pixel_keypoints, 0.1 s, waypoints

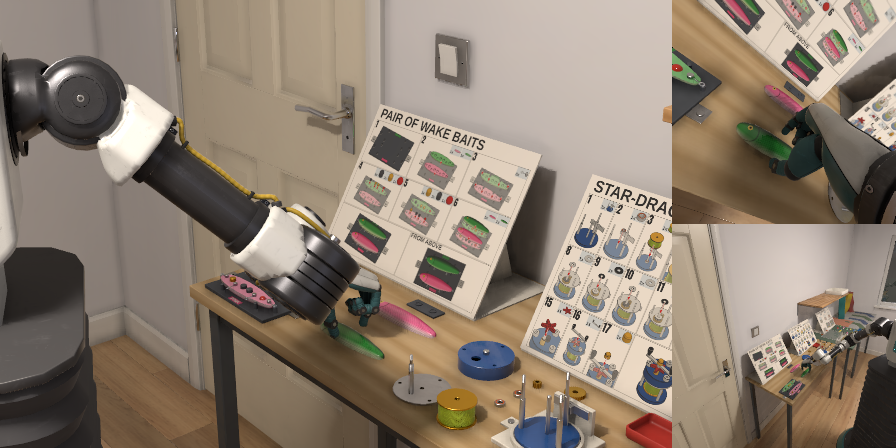R 22 164 1738, 2 93 38, 79 -25 56, 27, tips 15 18 125, 15 77 126, 6 43 74, -10 40 66, -21 39 60. Base. Camera 837, -2 -93 -38

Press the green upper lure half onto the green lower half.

R511548500502653500522642499t500501499i500499500m500500500r500500500l500500500 B500500500
